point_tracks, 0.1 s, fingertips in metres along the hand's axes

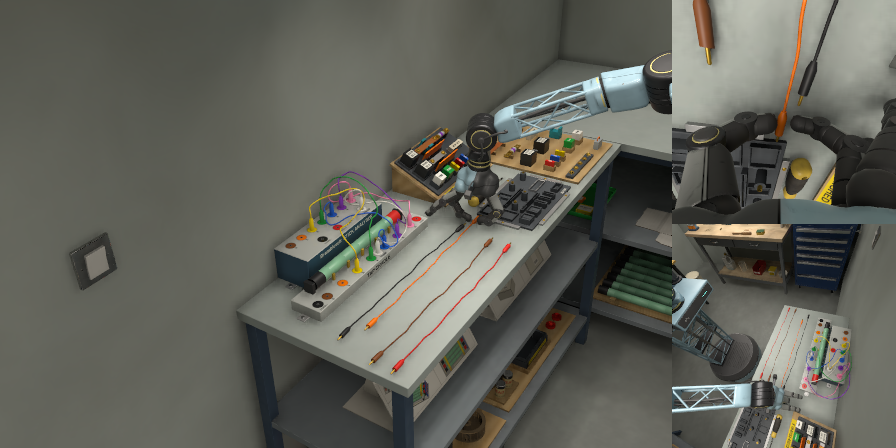R 391 -8 2049, 3 83 55, -88 -24 41, 15, tips 0 -20 158, 30 125 156, 0 18 160, -30 122 159. Base. Camera 1099, -7 -85 -52
0: (476.4, 183.5, 1.983)
1: (479.1, 221.6, 2.042)
2: (467.2, 218.6, 2.056)
3 thumb: (0.000, -0.020, 0.158)
4 index: (0.030, 0.125, 0.156)
5 middle: (0.000, 0.018, 0.160)
6 ring: (-0.030, 0.122, 0.159)
base: (0.000, 0.000, 0.000)

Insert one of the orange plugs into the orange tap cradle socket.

0: (476.5, 183.0, 1.982)
1: (477.7, 220.8, 2.043)
2: (468.6, 218.5, 2.054)
3 thumb: (0.000, -0.017, 0.158)
5 middle: (0.000, 0.014, 0.160)
6 ring: (-0.030, 0.125, 0.156)
